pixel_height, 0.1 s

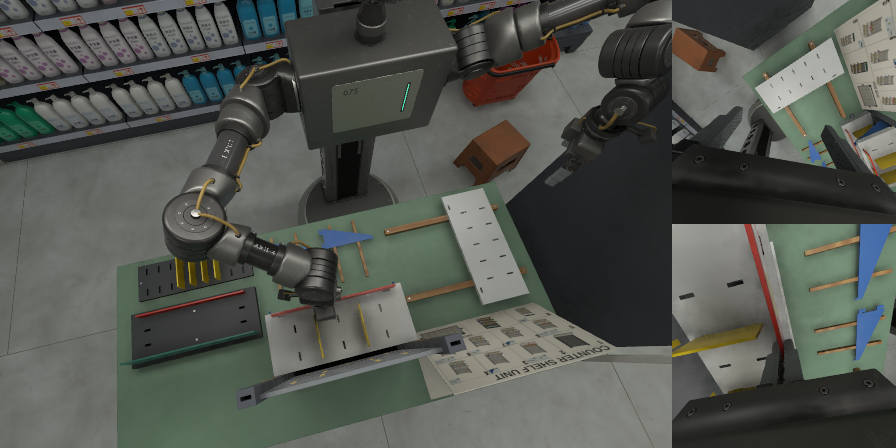R -41 914 126, 0 100 -1, -24 1 97, 4. L 516 681 417, 0 100 0, -52 0 -85, 110. Base. Camera 1109, -1 93 36, 100 1 0

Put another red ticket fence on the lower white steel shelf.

R322303189500501500496 L560160428 B500500500
